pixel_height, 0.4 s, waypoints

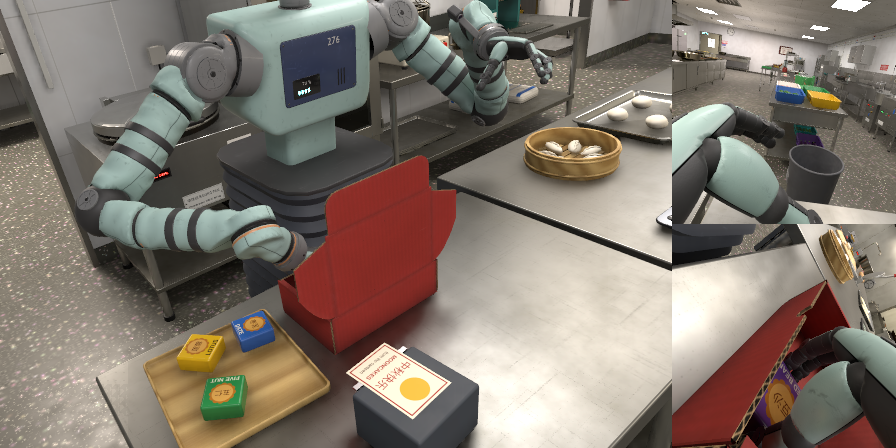R -69 565 754, 18 98 -10, 76 -7 64, 53, tips 12 4 105, 17 70 105, 4 70 105. L 262 250 868, -33 49 -81, -85 22 48, 81, tips 13 10 103, 18 -89 104, 3 -89 105. Base. Camera 591, -5 49 87, 99 10 0

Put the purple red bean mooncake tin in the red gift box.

R329292027500500500502t500499500i500501500m500501500 L510079342
